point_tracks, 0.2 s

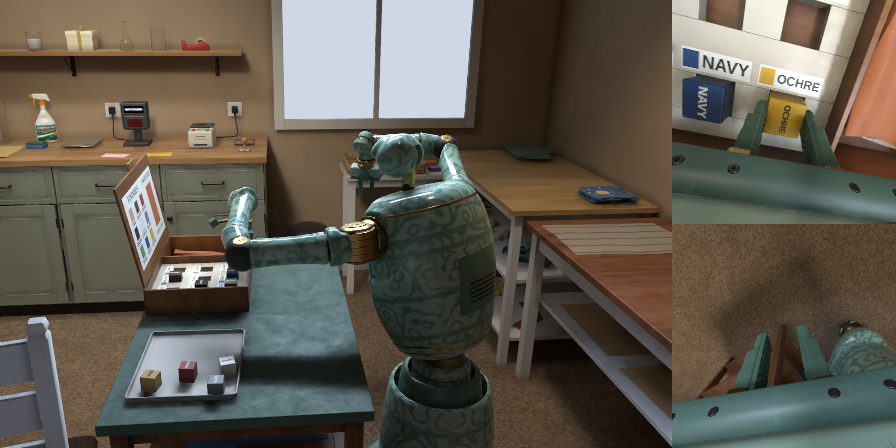R 116 -111 2313, 3 87 48, 96 10 -25, 30. L -324 124 1932, -18 94 30, -10 -33 94, 35. Base. Camera 834, 1 -94 -33
0: (365.0, 165.0, 2.255)
1: (359.0, 193.3, 2.319)
2: (371.6, 194.5, 2.307)
10: (238.4, 226.7, 1.895)
11: (234.0, 258.4, 1.958)
12: (233.0, 265.1, 1.906)
base: (0.000, 0.000, 0.000)

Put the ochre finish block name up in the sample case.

0: (365.1, 165.0, 2.255)
1: (359.0, 193.3, 2.319)
2: (371.7, 194.5, 2.307)
10: (238.3, 226.6, 1.895)
11: (234.0, 257.4, 1.965)
12: (232.8, 265.9, 1.899)
